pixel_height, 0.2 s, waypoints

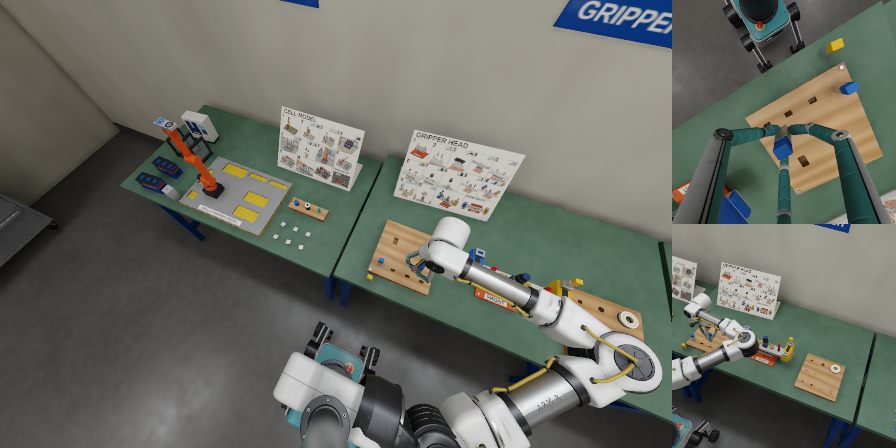R 288 866 274, 0 100 1, -11 -1 99, 13, tips 0 -13 199, 11 7 199, -11 7 200. Base. Camera 973, 0 88 47, 100 0 0

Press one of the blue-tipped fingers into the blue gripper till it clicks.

R432266150500500500487t500506498i494497498m508493497 B500500500
